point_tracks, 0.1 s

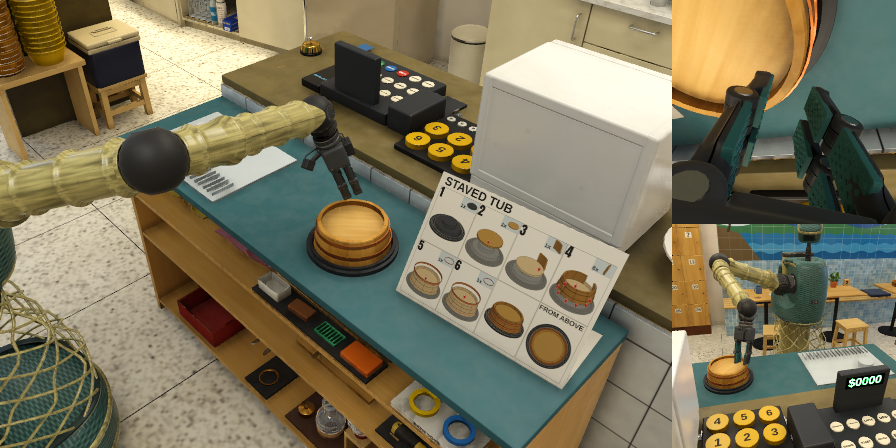R 33 -96 1602, 35 68 65, -21 -61 76, 30. Camera 1052, 0 -78 -62
0: (331.5, 149.2, 1.524)
1: (350.3, 190.6, 1.583)
2: (345.8, 179.5, 1.620)

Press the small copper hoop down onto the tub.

0: (320.2, 133.8, 1.491)
1: (340.9, 179.4, 1.541)
2: (334.5, 163.1, 1.597)
